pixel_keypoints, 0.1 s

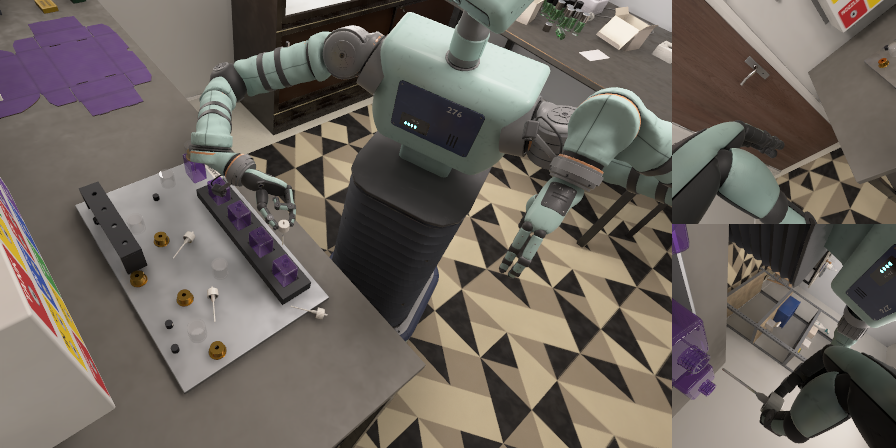R -101 -3 807, 30 89 -34, 93 -19 31, 7, tips 14 25 104, 14 53 105, 5 38 53. L 269 32 635, -14 62 77, 49 -63 60, 81, tips 13 10 103, 18 -89 104, 3 -90 105. Base. Camera 784, 14 -62 -77

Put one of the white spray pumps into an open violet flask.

R425433464443516470453512469t500510497i501490497m500500500 L722450500685499500670567500 B500500500
